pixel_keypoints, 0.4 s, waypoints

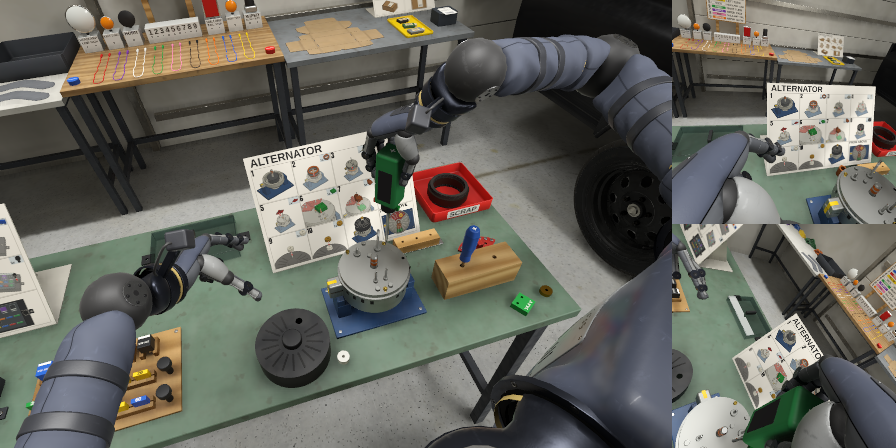R 90 -84 654, 5 72 70, -78 -40 47, 36, tips 12 21 124, 20 71 125, 3 73 126, -13 70 122, -28 68 109. L -148 72 641, 69 29 67, 36 65 -66, 96, tips 15 12 123, 24 -106 124, 6 -106 125, -10 -40 66, -22 -39 59. Base. Camera 804, -4 -70 -71

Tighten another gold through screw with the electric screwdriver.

R557356449561464456545444455t501540484i500477493m500486496r502492498l500500500 L342536499t500499500i500500500m500499500r500500499l501501499 B500500500
